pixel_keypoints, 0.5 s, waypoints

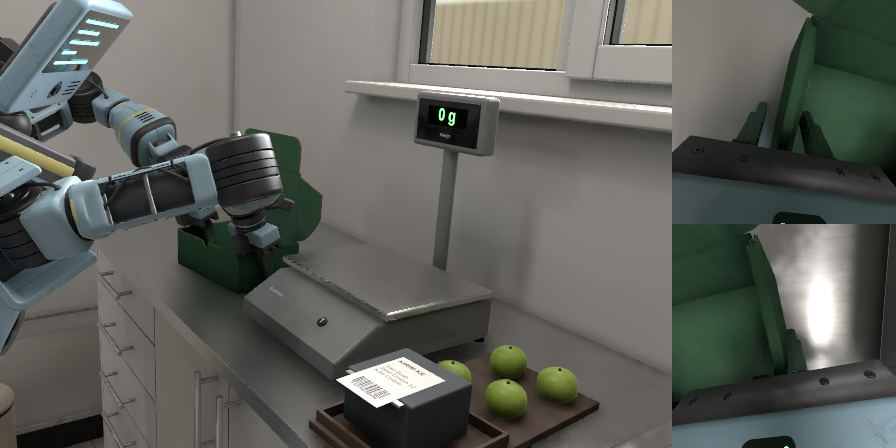R -146 107 1306, 19 87 46, 68 22 -70, 9. L -300 50 1463, 21 86 46, 69 21 -70, 45. Base. Camera 464, 5 -97 -25

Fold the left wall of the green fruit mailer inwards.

R415500500428573497433577502 L356463505374532512369530492 B500500500
